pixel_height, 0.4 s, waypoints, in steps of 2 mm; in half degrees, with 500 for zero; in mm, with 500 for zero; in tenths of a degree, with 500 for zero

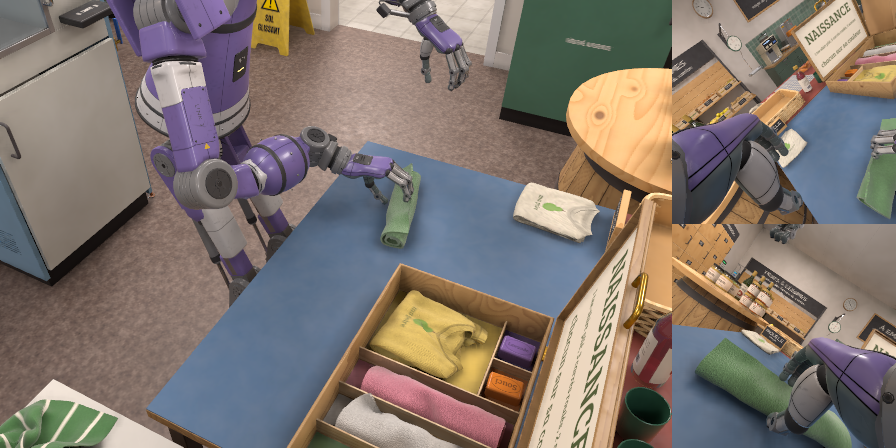R 140 862 1072, 52 84 -15, 81 -54 -22, 47, tips 15 16 125, 21 78 125, 4 78 125, -13 79 122. L 237 651 1219, 10 99 -10, -70 14 70, 52, tips 15 -13 125, 21 -80 125, 4 -81 125, -12 -81 122. Base. Camera 1699, 0 66 75, 100 0 0

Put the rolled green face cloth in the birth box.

R400199413507500527501t500499500i500500500m500500500r500500500 L439080524500500500499t500501500i500500500m500500500r500500500 B500500500
